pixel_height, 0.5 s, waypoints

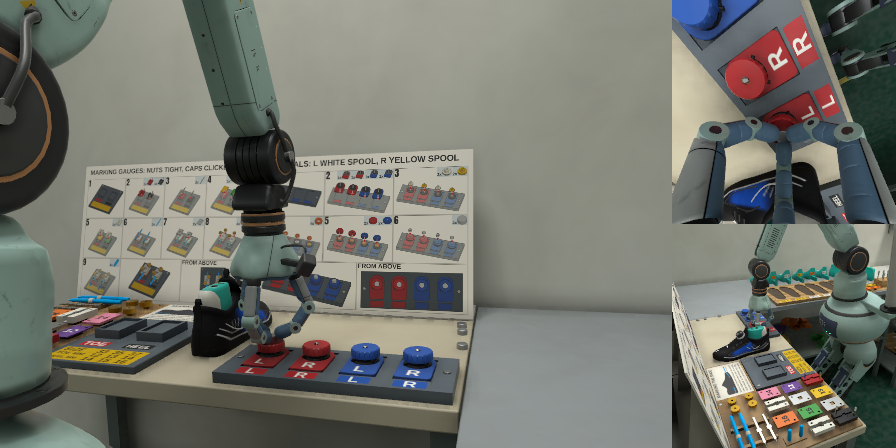R -101 228 711, 0 100 0, -98 0 -22, 10, tips 0 -15 131, 10 6 132, -11 6 132. Base. Camera 265, 0 10 100, 100 4 0

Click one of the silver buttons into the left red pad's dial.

R268338038500500500490t500506497i491495494m509494493 B500500500
